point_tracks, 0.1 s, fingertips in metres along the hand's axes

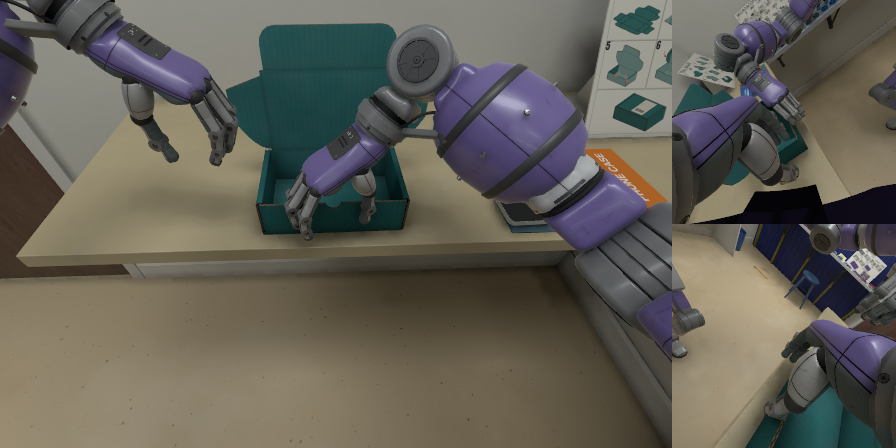R 0 -2 462, 0 68 73, -95 23 -21, 70, tips 15 4 124, 21 89 126, 4 89 125, -12 90 121. L -175 -87 400, -1 68 73, -100 0 -1, 39, tips 15 -20 124, 21 -74 125, 4 -74 125, -13 -75 121. Base. Head 0 47. Camera 1144, 0 -68 -73
0: (335.4, 150.0, 0.374)
1: (364.7, 214.7, 0.472)
2: (304.5, 229.1, 0.452)
3 thumb: (0.015, 0.004, 0.124)
4 index: (0.021, 0.089, 0.126)
5 middle: (0.004, 0.089, 0.125)
6 ring: (-0.012, 0.090, 0.121)
10: (152.8, 46.3, 0.312)
11: (167.8, 151.7, 0.400)
12: (216.5, 151.9, 0.400)
13 thumb: (0.015, -0.020, 0.124)
14 index: (0.021, -0.074, 0.125)
15 middle: (0.004, -0.074, 0.125)
16 ring: (-0.013, -0.075, 0.121)
base: (0.000, 0.000, 0.000)
head: (-0.003, 0.821)

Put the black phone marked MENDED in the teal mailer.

0: (334.4, 138.3, 0.389)
1: (363.2, 203.2, 0.486)
2: (304.7, 216.6, 0.467)
4 index: (0.021, 0.089, 0.125)
5 middle: (0.004, 0.090, 0.125)
